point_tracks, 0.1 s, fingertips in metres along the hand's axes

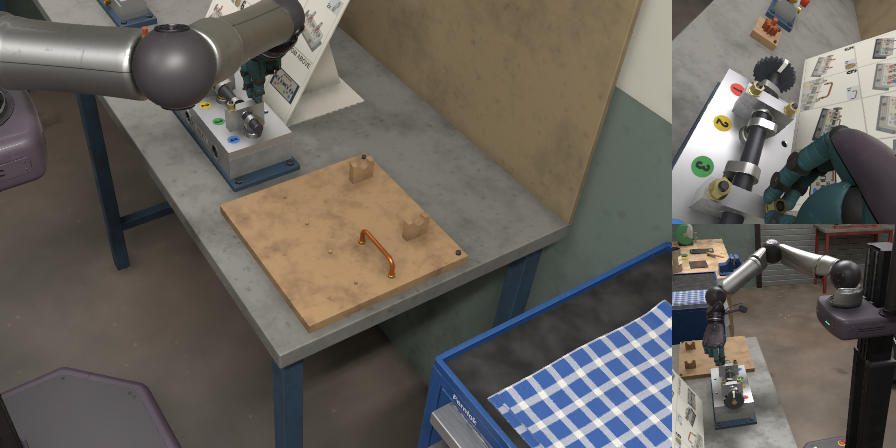R -147 -242 1487, -3 74 67, -34 -64 69, 4, tips 15 37 124, 24 53 125, 6 58 125, -10 43 56, -22 41 51. Base. Camera 971, 3 -73 -69
0: (252.8, 33.3, 1.407)
1: (257.2, 95.1, 1.479)
2: (253.6, 88.4, 1.495)
3 thumb: (0.015, 0.037, 0.124)
4 index: (0.024, 0.053, 0.125)
5 middle: (0.006, 0.058, 0.125)
6 ring: (-0.010, 0.043, 0.056)
7 little: (-0.022, 0.041, 0.051)
base: (0.000, 0.000, 0.000)

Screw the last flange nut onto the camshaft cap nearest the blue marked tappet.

0: (252.5, 34.2, 1.406)
1: (254.1, 95.1, 1.481)
2: (256.5, 89.1, 1.495)
3 thumb: (0.017, 0.052, 0.119)
4 index: (0.022, 0.045, 0.122)
5 middle: (0.006, 0.048, 0.121)
6 ring: (-0.010, 0.042, 0.056)
7 little: (-0.021, 0.041, 0.052)
